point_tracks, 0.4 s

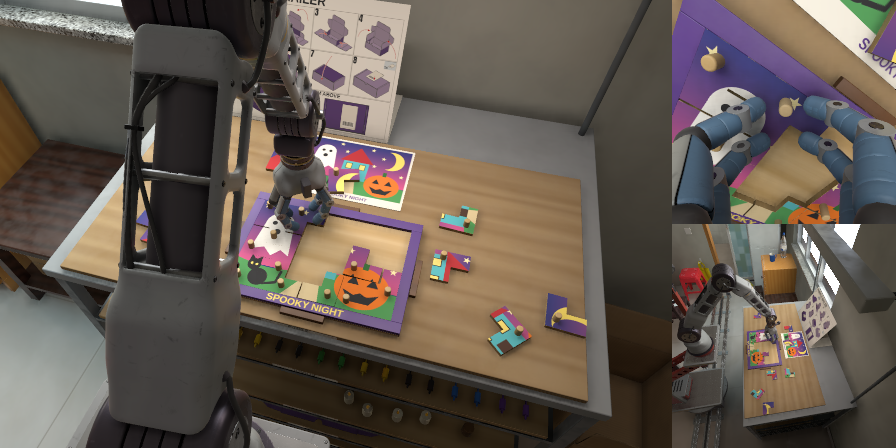R -65 -18 984, 1 64 77, 94 -27 21, 32, tips 19 -23 146, 18 25 146, -18 21 146, -18 -21 146. Base. Camera 1677, -1 -63 -78
0: (297.9, 170.4, 0.892)
1: (289.5, 217.5, 0.979)
2: (314.5, 210.5, 0.990)
3: (0.019, -0.023, 0.146)
4: (0.018, 0.025, 0.146)
5: (-0.018, 0.021, 0.146)
6: (-0.018, -0.021, 0.146)
base: (0.000, 0.000, 0.000)

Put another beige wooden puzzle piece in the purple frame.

0: (297.7, 168.0, 0.887)
1: (289.4, 215.6, 0.974)
2: (314.2, 208.6, 0.985)
3: (0.019, -0.024, 0.146)
4: (0.018, 0.024, 0.146)
5: (-0.018, 0.024, 0.147)
6: (-0.018, -0.023, 0.146)
